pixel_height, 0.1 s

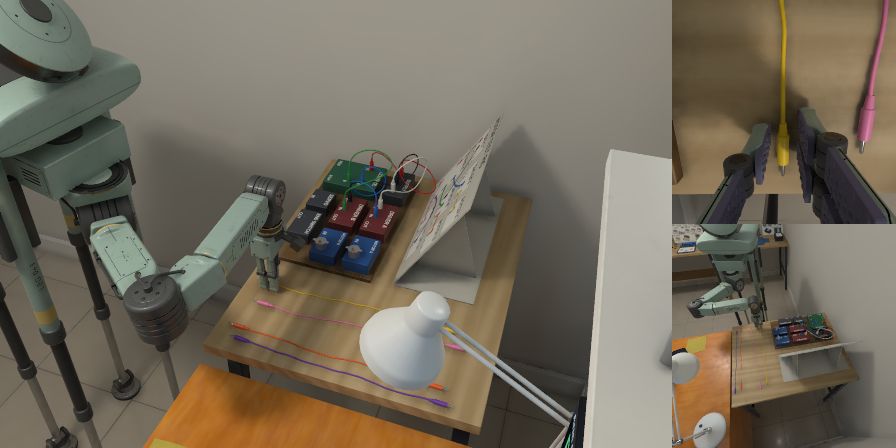R -151 1035 1121, 0 100 0, -35 0 -93, 21. Base. Camera 1059, 0 61 79, 100 0 0

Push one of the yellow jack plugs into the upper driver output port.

R272280017500500500500 B500500500
